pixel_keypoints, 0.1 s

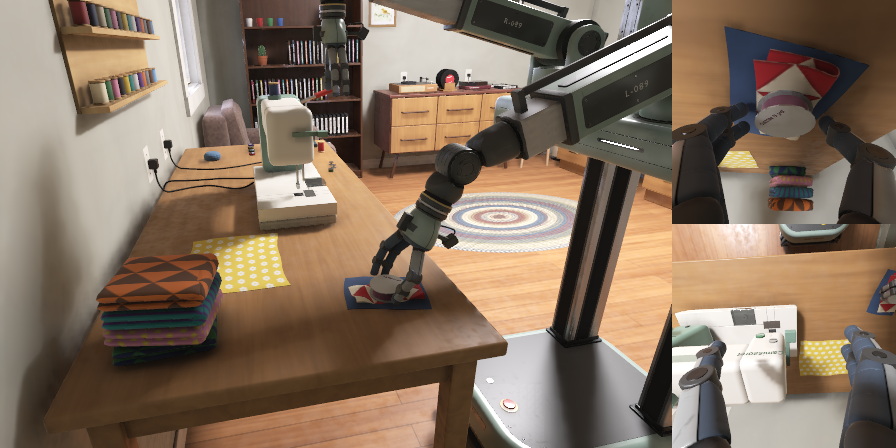R -4 -328 1015, 2 92 39, 21 38 -90, 126, tips 0 -75 146, 12 74 147, -12 74 147. L 98 108 781, -45 86 25, 21 38 -90, 78, tips 0 48 145, 12 -47 146, -12 -47 147. Camera 432, -2 -92 -39

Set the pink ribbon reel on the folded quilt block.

R496213500 L585492492563601481543555503t500509500i500491500m500491500
